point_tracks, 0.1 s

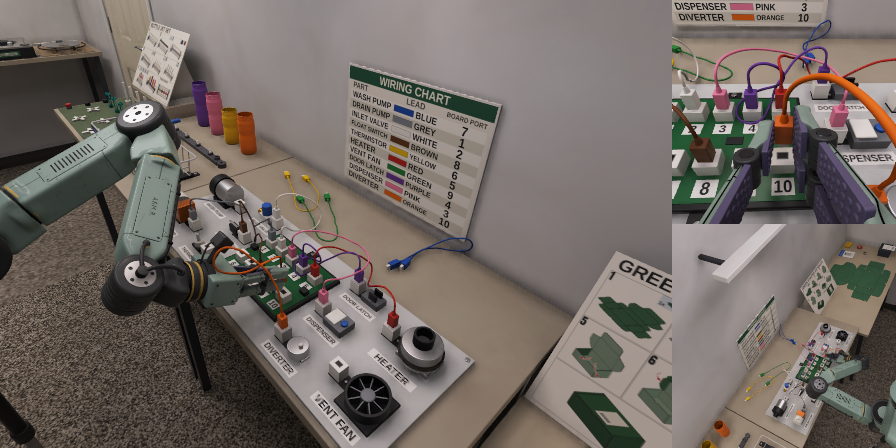R -118 96 729, 70 4 72, 63 45 -64, 15. Base. Camera 1450, 3 -82 -57
0: (213.2, 278.7, 0.643)
1: (267.3, 269.5, 0.740)
2: (277.1, 279.4, 0.718)
base: (0.000, 0.000, 0.000)

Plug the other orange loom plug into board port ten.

0: (215.7, 283.8, 0.649)
1: (270.1, 276.5, 0.743)
2: (276.0, 282.0, 0.731)
